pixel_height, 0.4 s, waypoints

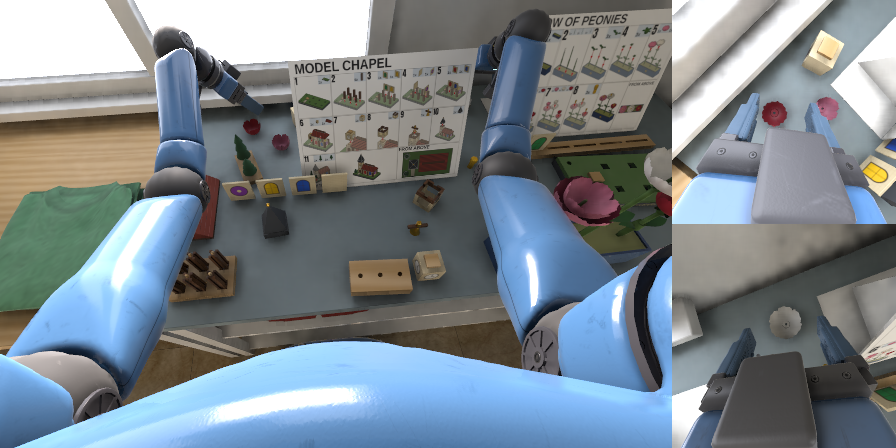R 391 488 745, 4 80 60, 100 0 -7, 89. L -236 516 671, 40 84 36, 67 0 -75, 67. Base. Camera 625, 0 87 49, 100 0 0

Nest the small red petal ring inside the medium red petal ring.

R474074135500500500500 L244102108500510500500 B500500500
